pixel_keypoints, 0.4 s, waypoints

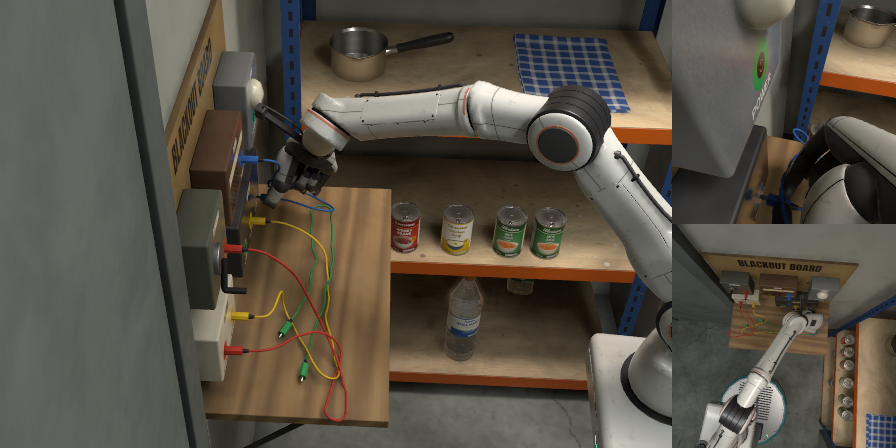R -128 -46 1735, -48 76 44, 16 -42 89, 0, tips 25 51 155, 26 79 157, 9 64 89, -15 61 80, -31 60 73. Base. Camera 1160, 1 -76 -65

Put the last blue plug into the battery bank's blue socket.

R461390500431467498434459501t500506498i501494497m500500500r500501500l501499501 B500500500
